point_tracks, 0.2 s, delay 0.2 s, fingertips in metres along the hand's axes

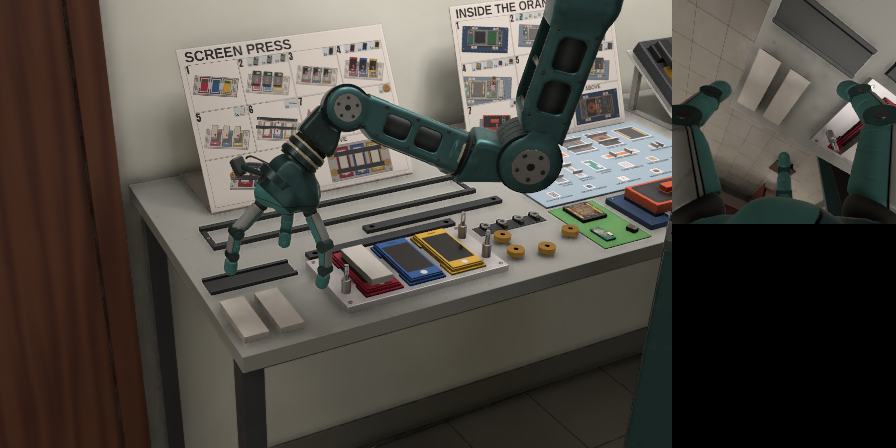R -82 53 1301, -14 90 40, 88 -7 47, 132, tips 0 -74 152, 64 37 152, -64 37 153. Base. Camera 1596, 1 -89 -46
0: (288.3, 183.7, 1.252)
1: (229.6, 264.7, 1.265)
2: (324.8, 255.1, 1.336)
3 thumb: (0.000, -0.074, 0.152)
4 index: (0.064, 0.037, 0.152)
5 middle: (-0.064, 0.037, 0.153)
base: (0.000, 0.000, 0.000)

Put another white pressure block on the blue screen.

0: (266.1, 215.0, 1.249)
1: (206.8, 295.4, 1.262)
2: (304.0, 285.3, 1.332)
4 index: (0.064, 0.038, 0.152)
5 middle: (-0.064, 0.038, 0.153)
